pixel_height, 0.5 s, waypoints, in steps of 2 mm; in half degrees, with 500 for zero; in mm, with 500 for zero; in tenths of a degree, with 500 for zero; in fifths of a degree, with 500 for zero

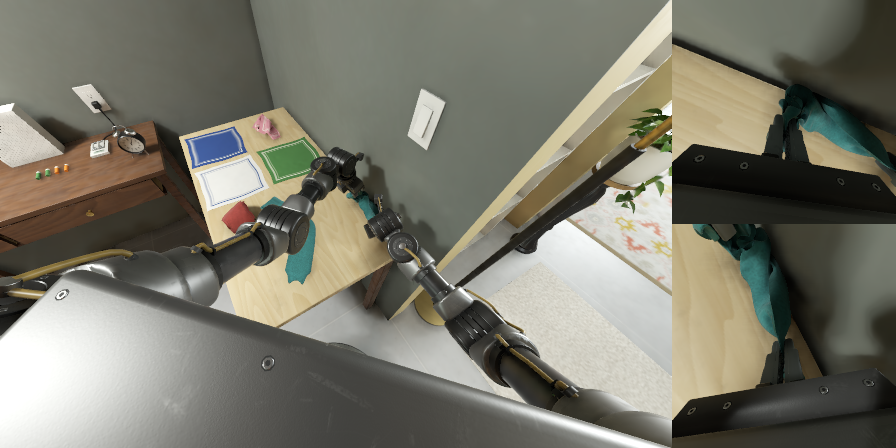R 162 670 458, 14 83 54, 91 -32 25, 4. L 71 658 607, 26 94 22, 64 0 -77, 5. Base. Head 15 55. Camera 1490, 0 82 57, 100 0 0

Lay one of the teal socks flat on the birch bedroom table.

R382228410500500500496 L353192416500500500497 B500500500 E500500
